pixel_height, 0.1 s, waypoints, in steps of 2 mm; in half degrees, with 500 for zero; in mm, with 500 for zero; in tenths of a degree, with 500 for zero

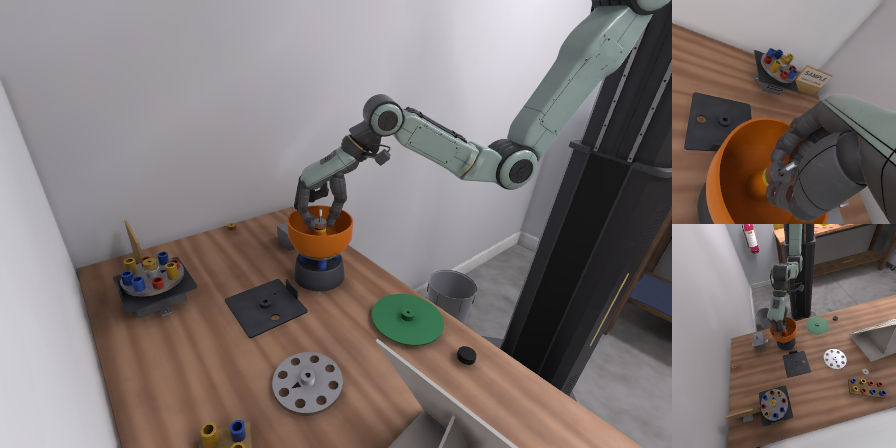R -21 385 716, 0 100 -1, -100 0 -6, 18, tips 19 38 148, 32 77 150, 7 73 149, -13 52 67. Base. Camera 1401, 2 48 88, 100 -3 0

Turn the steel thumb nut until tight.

R320219508501534500486t503530488i497483494m500486493r500500500 B499500500
